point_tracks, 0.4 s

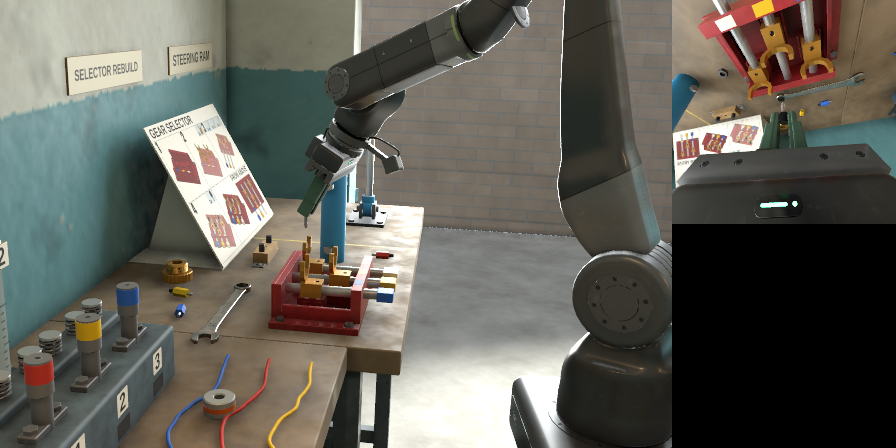R -46 -28 1251, -47 79 39, -35 24 -90, 11. Base. Camera 477, 3 -96 -27
0: (341.7, 145.3, 1.204)
1: (310.7, 203.9, 1.265)
2: (303.5, 208.1, 1.237)
base: (0.000, 0.000, 0.000)

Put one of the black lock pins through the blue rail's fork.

0: (356.9, 182.2, 1.170)
1: (320.2, 243.8, 1.215)
2: (318.0, 247.3, 1.196)
